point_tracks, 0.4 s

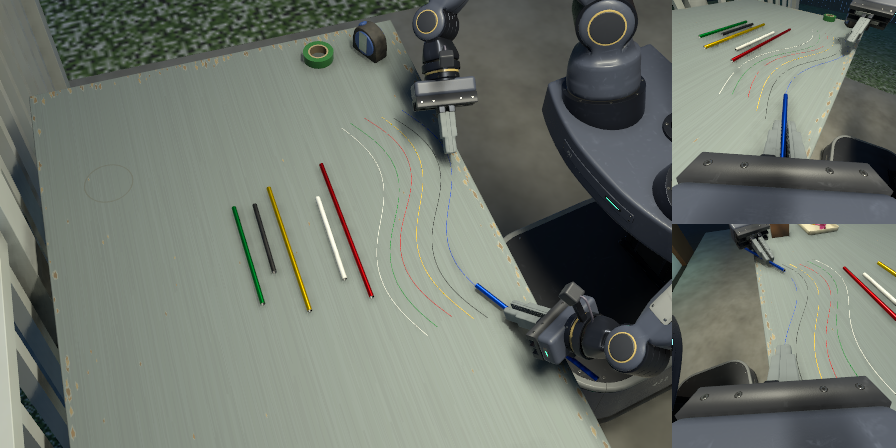R 207 -140 1543, 11 99 -1, -99 11 -8, 0. L 287 139 1357, -59 -16 79, 71 -57 41, 8. Camera 1196, -2 -60 -80
0: (441.4, 80.1, 1.544)
1: (454.4, 145.2, 1.544)
2: (443.5, 146.3, 1.542)
10: (575.8, 330.3, 1.262)
11: (520.1, 305.1, 1.363)
12: (509.2, 315.8, 1.351)

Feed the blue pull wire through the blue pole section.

0: (438.8, 76.9, 1.569)
1: (452.5, 140.7, 1.567)
2: (439.8, 142.0, 1.566)
10: (575.8, 330.5, 1.262)
11: (519.6, 305.7, 1.362)
12: (509.7, 315.4, 1.352)
